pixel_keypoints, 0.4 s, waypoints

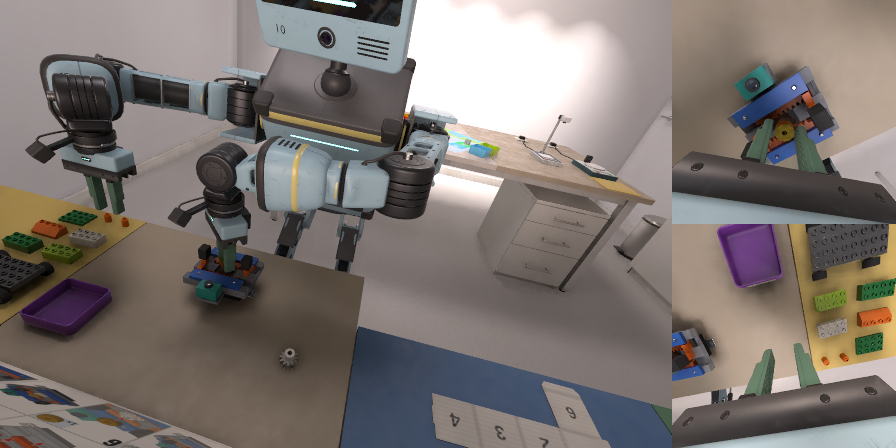R -459 -38 627, -17 84 51, -97 -24 7, 28. L -228 74 643, -17 83 53, -56 -52 65, 31. Base. Camera 514, 17 -84 -52

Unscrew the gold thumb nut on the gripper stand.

R261386500285475500264467500 L389478500388548485392556516
